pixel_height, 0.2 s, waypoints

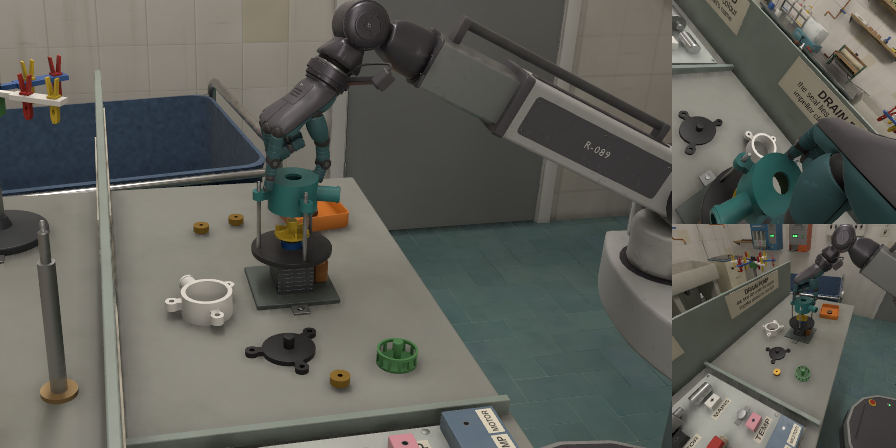R -42 494 1208, 0 100 -1, -86 0 -51, 37, tips 14 7 122, 16 85 123, 7 33 70, -8 29 64, -17 31 57. Base. Camera 667, 2 42 91, 100 -4 0

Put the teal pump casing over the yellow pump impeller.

R291186160500500500485t502530495i501472498m500500500r500500499l501500501 B500500500
